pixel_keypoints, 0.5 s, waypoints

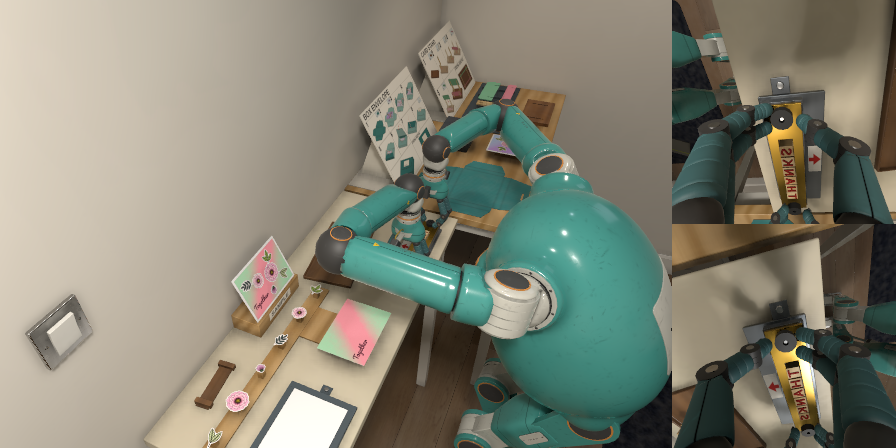R 275 -14 1493, 5 79 62, 81 33 -48, 25, tips 0 -22 145, 12 21 146, -12 21 146. L 190 100 1358, 7 79 61, -82 -31 49, 26, tips 0 22 146, 12 -20 147, -12 -20 146. Base. Camera 976, -3 -78 -62

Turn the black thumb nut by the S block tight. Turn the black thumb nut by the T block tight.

R595442497588496488598490510t500500500i500500500m500500500 L571505497563560487575552511t500500500i500500500m500500500 B500500500
